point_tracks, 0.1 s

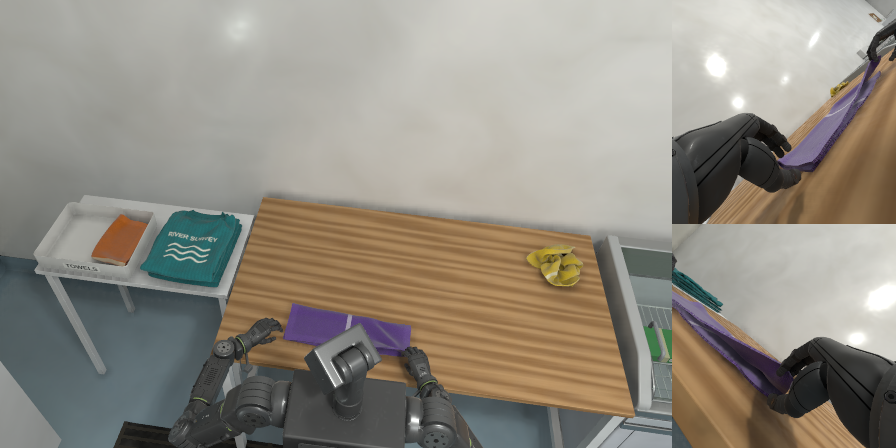R 229 445 1822, -27 2 96, -15 -99 -2, 25, tips 13 20 104, 18 58 106, 4 58 105, -11 58 102, -23 60 91. L -201 372 1873, 51 19 84, -56 82 16, 24, tips 13 -21 105, 18 -58 105, 4 -58 105, -10 -58 102, -23 -60 92. Base. Camera 1651, 3 -69 -72
0: (420.2, 367.2, 1.707)
1: (405.8, 365.4, 1.823)
2: (403.8, 352.0, 1.822)
3: (0.013, 0.020, 0.104)
4: (0.018, 0.058, 0.106)
5: (0.004, 0.058, 0.105)
6: (-0.011, 0.058, 0.102)
7: (-0.023, 0.060, 0.091)
10: (252.6, 332.5, 1.773)
11: (271.8, 338.6, 1.877)
12: (278.9, 328.2, 1.870)
13: (0.013, -0.021, 0.105)
14: (0.018, -0.058, 0.105)
15: (0.004, -0.058, 0.105)
16: (-0.010, -0.058, 0.102)
17: (-0.023, -0.060, 0.092)
base: (0.000, 0.000, 0.000)

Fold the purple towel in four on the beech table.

0: (421.8, 366.1, 1.703)
1: (407.1, 365.2, 1.818)
2: (404.9, 351.8, 1.818)
3: (0.012, 0.020, 0.104)
4: (0.018, 0.060, 0.106)
5: (0.003, 0.056, 0.105)
6: (-0.011, 0.059, 0.102)
7: (-0.023, 0.059, 0.092)
10: (254.7, 328.8, 1.769)
11: (272.7, 337.0, 1.873)
12: (281.2, 325.6, 1.866)
13: (0.013, -0.016, 0.105)
14: (0.018, -0.063, 0.105)
15: (0.004, -0.063, 0.105)
16: (-0.010, -0.063, 0.102)
17: (-0.023, -0.065, 0.092)
